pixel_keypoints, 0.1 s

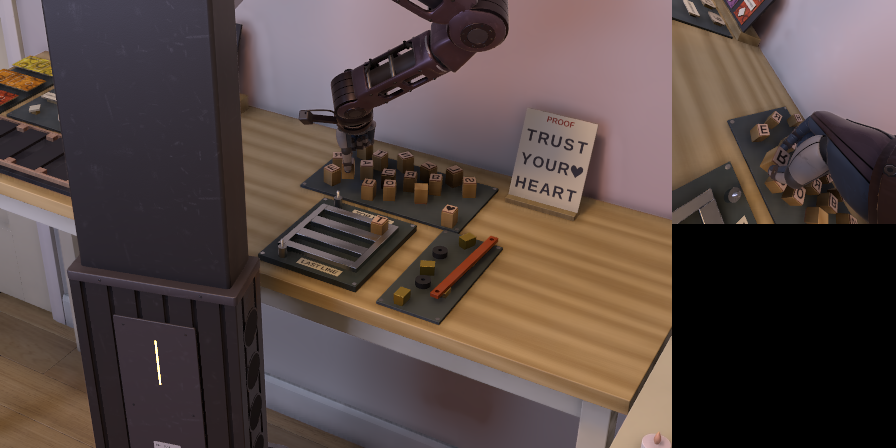R 21 -110 1977, 1 85 53, 7 -53 85, 10, tips 12 23 104, 13 54 105, 6 37 56, -8 34 51, -17 33 46. Base. Camera 1858, -1 -85 -53

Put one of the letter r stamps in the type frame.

R517325480518422483516413479t501515495i502485495m500500498r500500498l500500499 B500500500
